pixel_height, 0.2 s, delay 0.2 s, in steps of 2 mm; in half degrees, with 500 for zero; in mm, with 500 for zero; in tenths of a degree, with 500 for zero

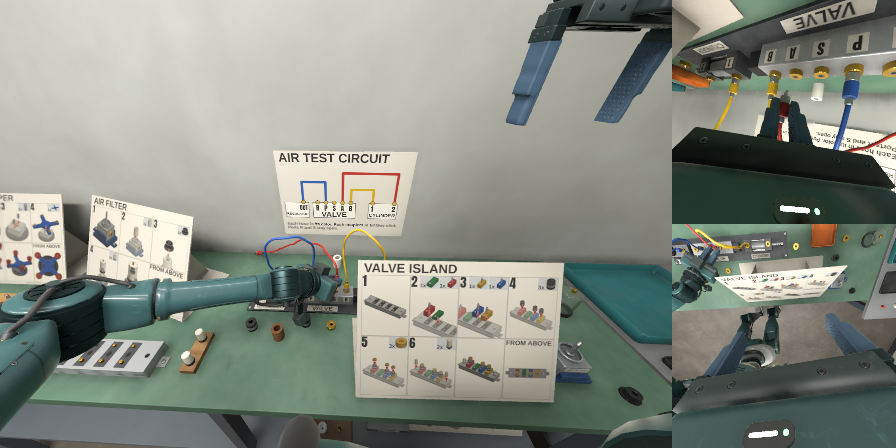R 265 35 285, 0 100 0, 99 0 13, 110. L -3 482 439, 48 62 62, -79 0 61, 14. Base. Camera 1435, 0 55 83, 100 0 0

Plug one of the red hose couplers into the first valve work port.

R566111700 L334279476500500500486 B500500500
